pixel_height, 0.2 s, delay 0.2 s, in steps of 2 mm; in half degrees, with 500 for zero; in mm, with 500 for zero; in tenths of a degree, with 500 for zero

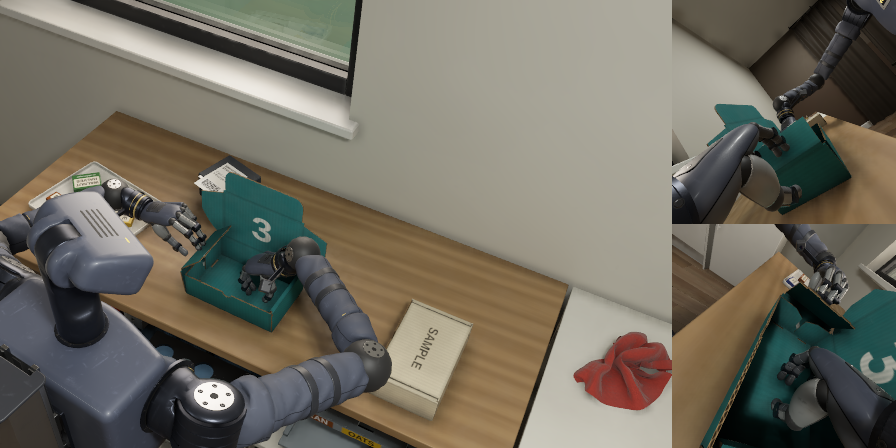R -66 1363 1146, 1 100 1, -82 0 58, 27, tips 15 28 123, 23 70 124, 6 71 124, -10 41 64, -21 39 58. L -229 1302 1225, 67 68 -31, -61 74 29, 51, tips 15 -14 125, 24 -80 125, 6 -80 125, -10 -40 66, -21 -39 60. Base. Camera 2160, 6 70 71, 100 -8 0

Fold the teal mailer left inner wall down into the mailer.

R259298390498500499508t500495501i500502501m500501501r500499499l500500500 L206255423506500516490t500491499i499504500m500504500r500500498l500500498
